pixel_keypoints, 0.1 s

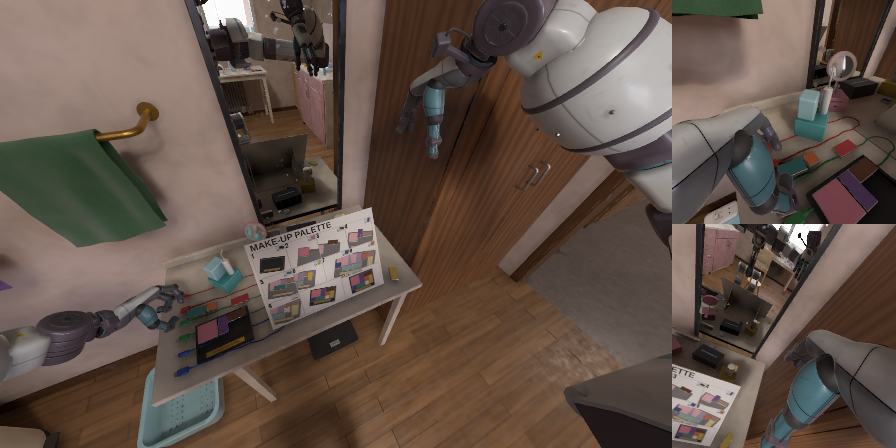R 193 -206 530, 0 72 70, -22 -68 70, 119, tips 21 -14 152, 30 130 154, 6 130 155. L -497 278 716, 49 54 68, 22 67 -70, 25, tips 24 -26 133, 25 -89 135, 8 -54 92. Base. Camera 759, 0 -71 -70

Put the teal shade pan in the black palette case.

R595281501 L305615511344640516347621514t499500501i500500500m500500500 B500500500
